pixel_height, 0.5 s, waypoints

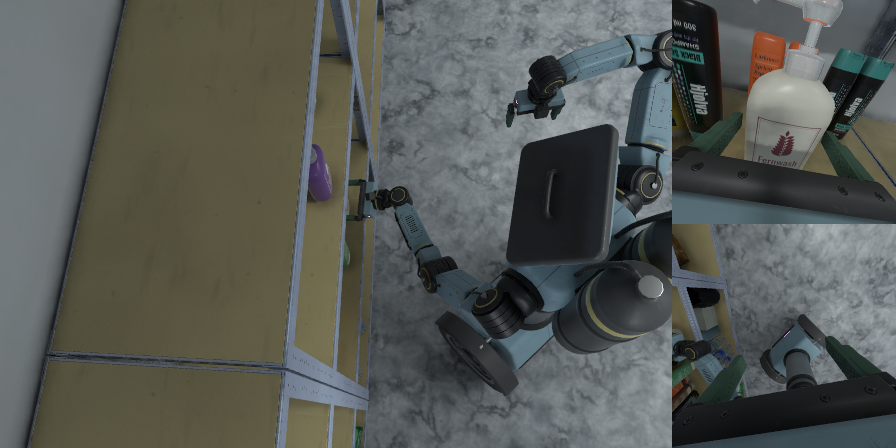R 343 1446 778, 0 100 -1, 99 0 12, 110. L -226 1778 695, -97 21 12, 12 -1 99, 110. Camera 1889, -13 94 32, 99 13 0

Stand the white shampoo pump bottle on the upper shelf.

L333199111500500500500
